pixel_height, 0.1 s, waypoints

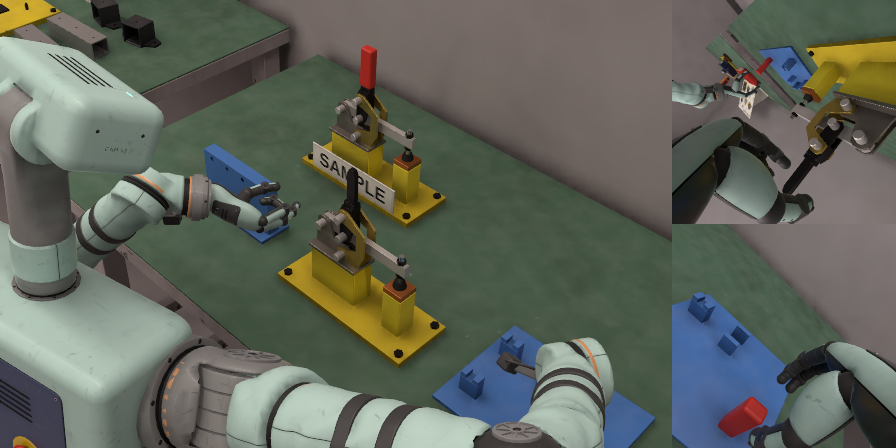R 316 921 711, -6 100 6, 72 0 70, 48, tips 13 9 105, 18 69 105, 3 70 105. L -68 813 1014, 71 9 69, -67 -21 71, 19, tips 13 -17 104, 13 -62 105, 6 -36 62. Base. Camera 1034, 1 65 76, 100 -1 0

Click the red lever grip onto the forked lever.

R572413108500500500499t500503500i500497500m500498500 L283196220500500500501t500500500i500500500m500499499 B500499500
